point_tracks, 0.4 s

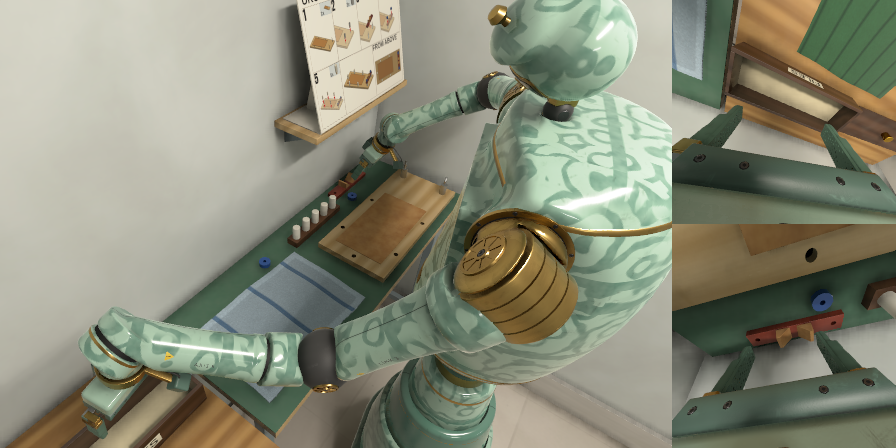R 91 -182 1411, -40 48 78, -58 52 -62, 86. L -345 287 701, -29 64 71, -38 60 -70, 110. Base. Camera 882, 6 -74 -67
0: (379.6, 145.7, 1.318)
1: (370.7, 161.5, 1.444)
2: (353.4, 175.4, 1.378)
10: (122.4, 367.3, 0.616)
11: (96.6, 433.2, 0.656)
12: (153.7, 363.1, 0.747)
base: (0.000, 0.000, 0.000)

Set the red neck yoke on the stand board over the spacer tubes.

0: (365.7, 148.6, 1.336)
1: (358.1, 163.7, 1.463)
2: (340.4, 177.7, 1.397)
10: (122.2, 367.6, 0.616)
11: (96.5, 433.5, 0.656)
12: (153.6, 363.3, 0.747)
